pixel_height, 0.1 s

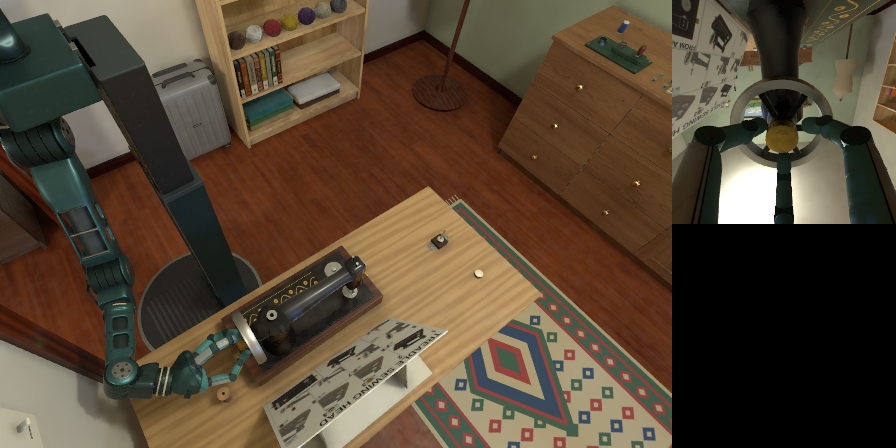R -203 912 263, 81 0 59, -49 -54 68, 48, tips 0 -32 153, 28 16 152, -28 16 152. Base. Camera 1113, 2 84 55, 100 -3 0

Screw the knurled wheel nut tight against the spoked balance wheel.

R236343200459501471501t500501500i500500500m500499500 B500500500
